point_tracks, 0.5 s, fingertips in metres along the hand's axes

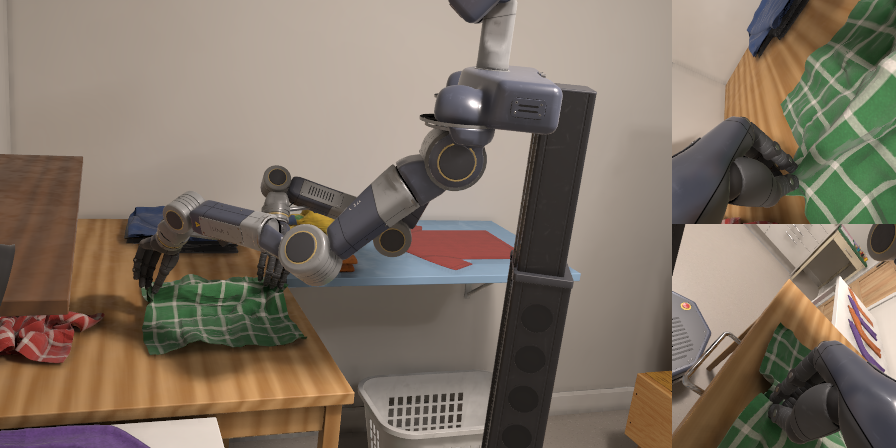R -132 135 1711, -18 96 23, 29 27 -92, 0, tips 16 34 124, 21 46 124, 2 47 125, -12 46 122, -28 49 110. L -390 134 1624, -36 91 20, 31 32 -90, 0, tips 17 -41 125, 23 -54 127, 3 -49 125, -12 -47 122, -28 -49 109. Base. Camera 1493, 9 -96 -27
0: (285.8, 231.8, 1.684)
1: (276.1, 280.7, 1.720)
2: (278.1, 283.7, 1.702)
3 thumb: (0.016, 0.034, 0.124)
4 index: (0.021, 0.046, 0.124)
5 middle: (0.002, 0.047, 0.125)
6 ring: (-0.012, 0.046, 0.122)
7 little: (-0.028, 0.049, 0.110)
10: (171.4, 234.3, 1.600)
11: (154.4, 286.7, 1.615)
12: (153.5, 283.1, 1.633)
13 thumb: (0.017, -0.041, 0.125)
14 index: (0.023, -0.054, 0.127)
15 middle: (0.003, -0.049, 0.125)
16 ring: (-0.012, -0.047, 0.122)
17 little: (-0.028, -0.049, 0.109)
base: (0.000, 0.000, 0.000)

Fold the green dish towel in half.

0: (287.7, 225.0, 1.678)
1: (276.8, 274.1, 1.713)
2: (278.7, 277.1, 1.695)
3 thumb: (0.019, 0.065, 0.109)
4 index: (0.018, 0.029, 0.115)
5 middle: (0.005, 0.038, 0.120)
7 little: (-0.028, 0.050, 0.110)
10: (173.2, 227.6, 1.595)
11: (155.0, 280.1, 1.609)
12: (154.1, 276.5, 1.627)
13 thumb: (0.020, -0.076, 0.106)
14 index: (0.018, -0.030, 0.116)
15 middle: (0.005, -0.041, 0.120)
